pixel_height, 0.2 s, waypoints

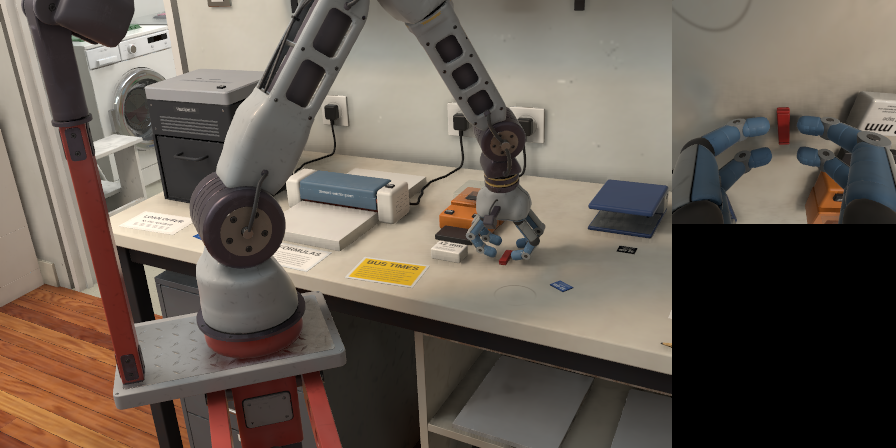R 263 620 1242, 9 98 18, -89 0 45, 26, tips 18 -21 131, 18 21 131, -18 21 130, -18 -21 131. Base. Camera 633, -4 39 92, 100 9 0

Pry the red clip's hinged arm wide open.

R505255006501501499501t500499500i500500500m500500500r500500500 B500500500
